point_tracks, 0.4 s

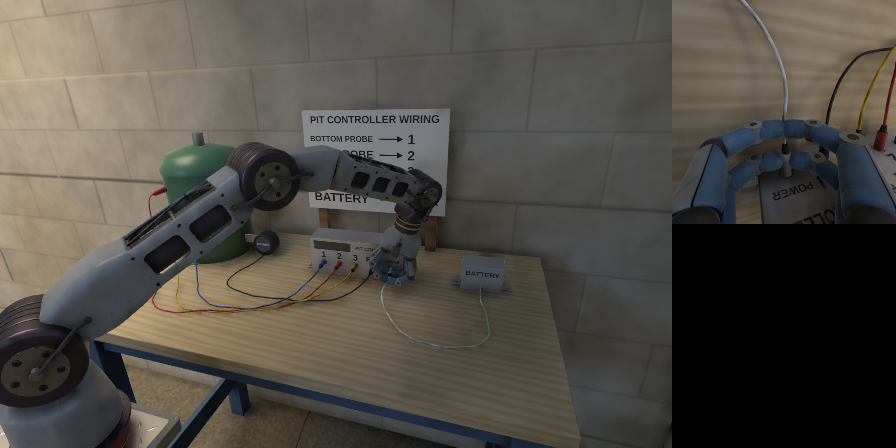R 132 140 1026, -22 87 45, -92 -34 20, 0, tips 19 -6 131, 18 6 131, -18 12 129, -18 -9 129. Base. Camera 556, -6 -92 -38
0: (401.3, 238.2, 0.972)
1: (390.9, 279.9, 1.024)
2: (383.5, 277.0, 1.028)
3: (0.019, -0.006, 0.131)
4: (0.018, 0.006, 0.131)
5: (-0.018, 0.012, 0.129)
6: (-0.018, -0.009, 0.129)
base: (0.000, 0.000, 0.000)

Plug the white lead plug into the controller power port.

0: (401.1, 238.6, 0.970)
1: (390.9, 280.4, 1.022)
2: (383.4, 277.5, 1.026)
3: (0.019, 0.010, 0.118)
4: (0.018, -0.019, 0.110)
5: (-0.018, -0.011, 0.113)
6: (-0.018, 0.013, 0.113)
